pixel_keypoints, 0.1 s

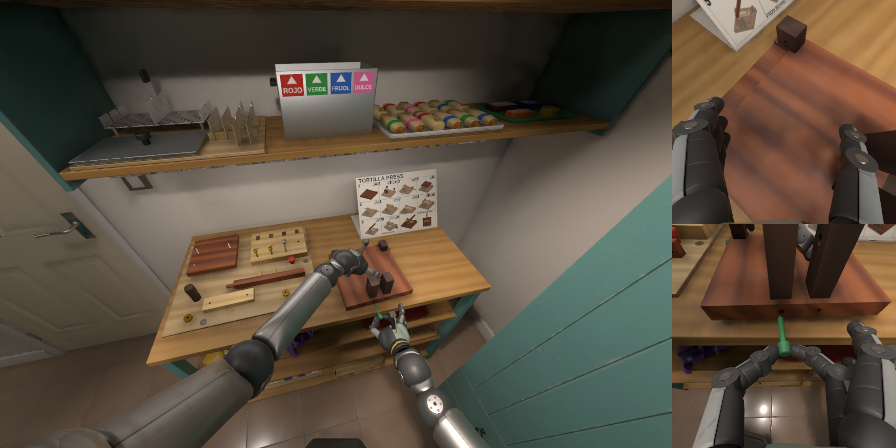R 158 331 780, -15 -13 98, 97 -23 12, 8, tips 0 -13 144, 23 77 145, 0 13 146, -23 78 145. L 106 162 897, 35 20 91, 77 50 -40, 126, tips 0 76 145, 23 -74 146, 0 -74 147, -23 -74 147. Base. Head 0 41. Camera 797, 0 -75 -66

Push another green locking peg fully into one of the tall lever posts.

R557670508540639508546637507t500526486i500500500m500460473r500500500 L517561510540578509511547509t500500500i500500500m500500500r500500500 B500500500
